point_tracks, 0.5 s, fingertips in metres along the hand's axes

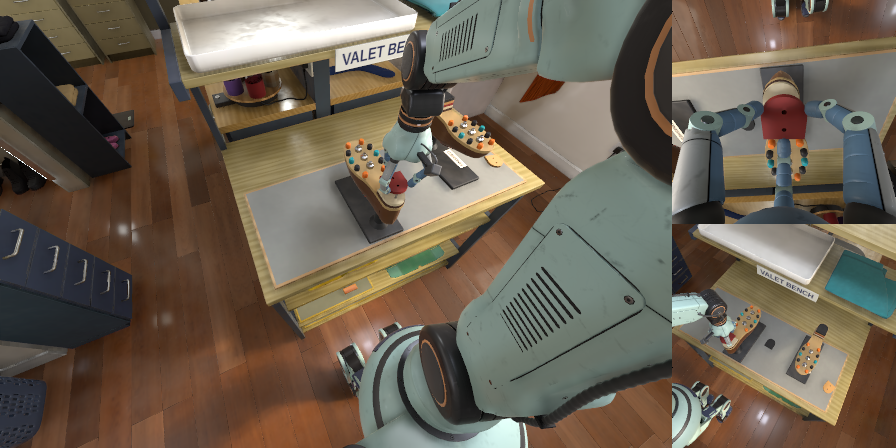R 140 -103 567, 0 54 84, -98 -17 10, 54, tips 0 -35 146, 30 18 146, -30 17 146. Base. Camera 661, 0 -54 -84
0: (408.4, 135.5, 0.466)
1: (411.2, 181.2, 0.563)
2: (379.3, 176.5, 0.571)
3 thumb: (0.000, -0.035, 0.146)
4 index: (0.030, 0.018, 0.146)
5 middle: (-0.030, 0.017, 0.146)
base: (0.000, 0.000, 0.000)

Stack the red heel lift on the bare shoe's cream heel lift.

0: (408.9, 137.8, 0.471)
1: (408.8, 181.4, 0.570)
2: (383.4, 179.1, 0.574)
3 thumb: (0.000, -0.029, 0.145)
4 index: (0.023, 0.013, 0.144)
5 middle: (-0.022, 0.014, 0.144)
